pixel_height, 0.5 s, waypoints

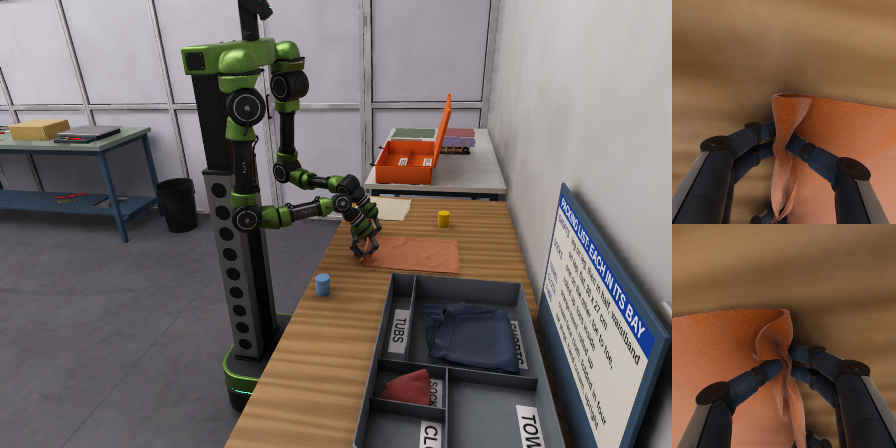R 75 829 1477, 8 99 7, -96 6 28, 6, tips 0 -10 140, 12 13 144, -12 13 143. L 100 829 1626, 4 99 -10, 98 -6 -18, 2, tips 0 8 140, 12 -11 143, -12 -11 143. Base. Camera 849, -2 42 91, 100 5 0

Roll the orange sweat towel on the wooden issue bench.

R364254020500500499508t500495504i500502502m500503502 L368236021500500500510t500507505i500497503m500497503 B500500500
